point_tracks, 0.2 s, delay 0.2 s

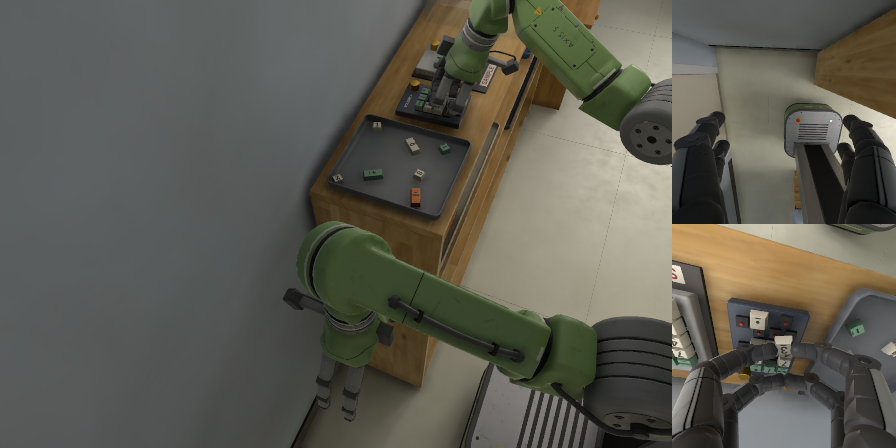R 204 -240 996, -22 48 85, -20 83 -52, 12, tips 18 -13 131, 18 15 130, -18 6 130, -18 -7 130. L 33 183 706, 10 56 82, 43 -77 48, 126, tips 18 74 147, 18 -74 147, -18 -74 147, -18 74 147. Base. Camera 749, -9 -56 -82
0: (467.6, 52.1, 0.894)
1: (440.9, 93.7, 1.004)
2: (439.4, 105.2, 0.988)
3: (0.018, -0.013, 0.131)
4: (0.018, 0.015, 0.130)
5: (-0.018, 0.006, 0.130)
6: (-0.018, -0.007, 0.130)
10: (352.8, 320.3, 0.608)
11: (379.0, 310.7, 0.741)
12: (336.1, 405.6, 0.672)
13: (0.018, 0.074, 0.147)
14: (0.018, -0.074, 0.147)
15: (-0.018, -0.074, 0.147)
16: (-0.018, 0.074, 0.147)
base: (0.000, 0.000, 0.000)

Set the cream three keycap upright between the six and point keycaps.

0: (469.4, 42.8, 0.906)
1: (444.7, 83.7, 1.017)
2: (441.6, 90.5, 1.008)
3: (0.018, -0.010, 0.130)
4: (0.018, 0.010, 0.129)
5: (-0.018, 0.004, 0.129)
6: (-0.018, -0.004, 0.129)
10: (352.7, 320.4, 0.608)
11: (378.9, 310.7, 0.741)
12: (336.0, 405.6, 0.672)
